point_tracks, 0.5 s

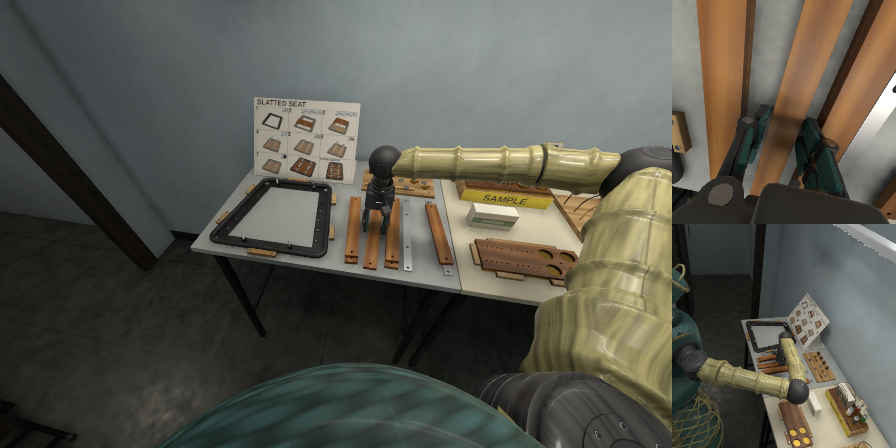R 129 3 804, 0 71 71, 98 14 -14, 46. Base. Head -18 45. Camera 593, 0 -71 -71
0: (378.9, 194.9, 0.720)
1: (364.2, 222.3, 0.809)
2: (384.4, 225.2, 0.800)
base: (0.000, 0.000, 0.000)
head: (-0.316, 0.785)

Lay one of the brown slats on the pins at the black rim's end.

0: (379.1, 195.8, 0.722)
1: (370.4, 223.9, 0.808)
2: (378.5, 225.0, 0.804)
head: (-0.314, 0.785)
